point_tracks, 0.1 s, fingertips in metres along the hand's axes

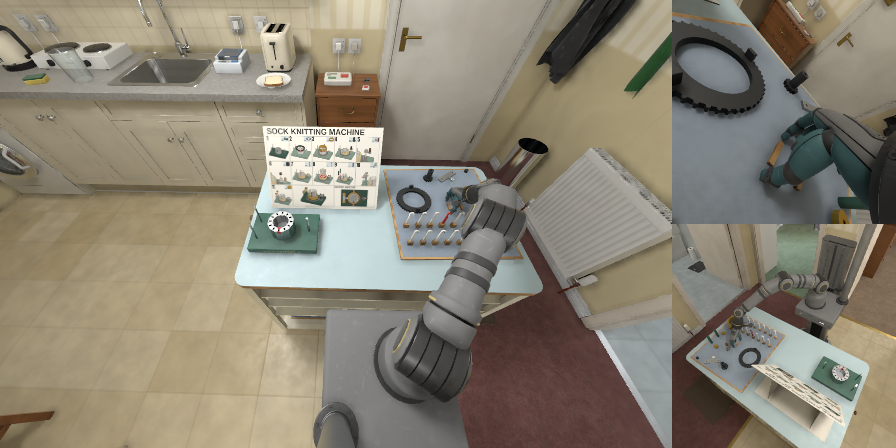R 451 -74 889, 0 58 81, -1 -81 58, 32, tips 12 9 105, 13 70 106, 5 36 62. Base. Camera 698, 0 -58 -81
0: (462.6, 182.2, 0.792)
1: (450.6, 209.4, 0.874)
2: (446.6, 199.3, 0.904)
3 thumb: (0.012, 0.009, 0.105)
4 index: (0.013, 0.070, 0.106)
5 middle: (0.005, 0.036, 0.062)
base: (0.000, 0.000, 0.000)

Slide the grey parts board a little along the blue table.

0: (462.5, 182.3, 0.792)
1: (449.9, 208.2, 0.878)
2: (447.0, 200.7, 0.901)
3 thumb: (0.012, 0.016, 0.105)
4 index: (0.013, 0.062, 0.106)
5 middle: (0.005, 0.036, 0.063)
